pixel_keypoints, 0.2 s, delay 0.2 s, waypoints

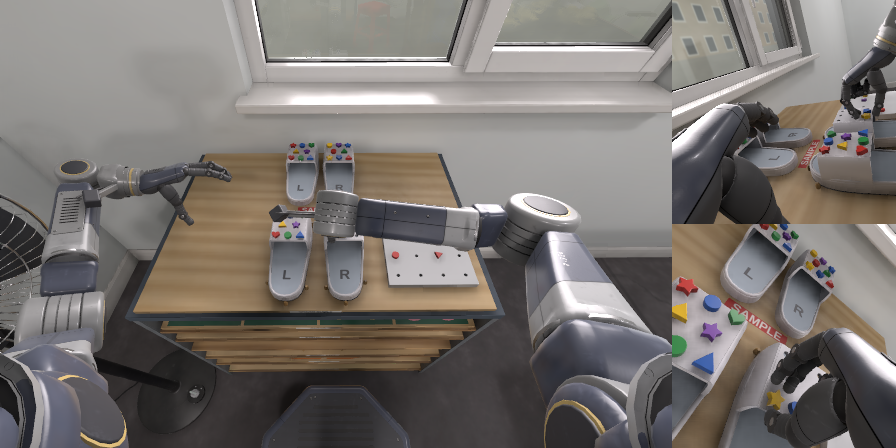R -9 18 651, 0 60 80, 5 -80 60, 24, tips 14 26 124, 24 65 126, 6 64 125, -10 40 63, -22 39 57. L -298 -56 633, 65 53 55, -67 73 10, 96, tips 15 23 117, 21 -116 118, 4 -117 119, -12 -117 115, -28 -114 95. Base. Head 0 52. Camera 622, 0 -61 -79

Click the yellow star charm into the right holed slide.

R494458495495518499496500493t501502500i500501500m500501500r500500503l501500502 L323415501359488499388438501t500500500i500499499m500500500r499500500l500500500 B500500500 E499500
